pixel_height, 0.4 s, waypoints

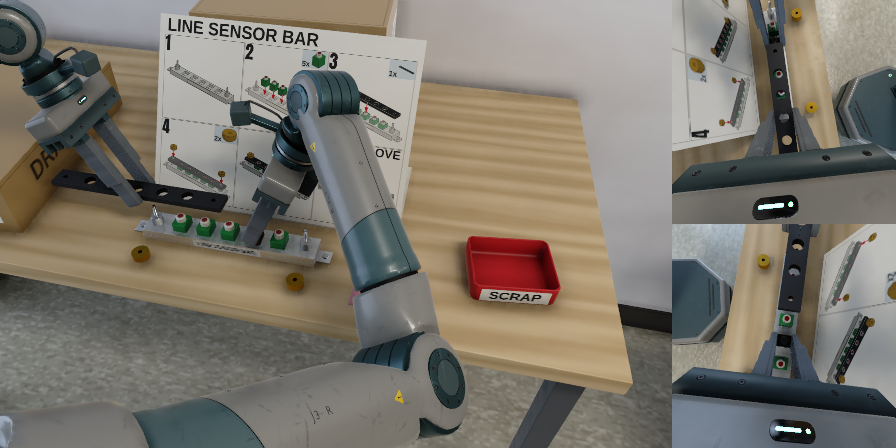R -121 565 586, -41 91 9, 22 1 98, 25. L -297 521 625, 41 91 -9, -22 0 -98, 31. Camera 604, 0 69 73, 100 -1 0

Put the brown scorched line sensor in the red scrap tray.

R252210076500500500475 L137188083500500500469
